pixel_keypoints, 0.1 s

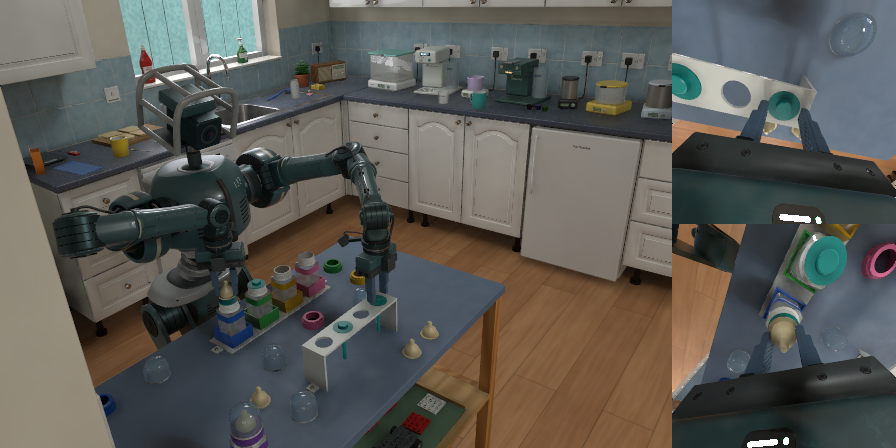R -272 163 1380, 6 91 42, 100 -7 1, 32. L 103 171 1376, 6 91 42, 62 -36 70, 42. Base. Camera 867, -6 -90 -42

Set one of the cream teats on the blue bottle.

R384540504382604504400601504 L539540502544599496536610508 B500500500
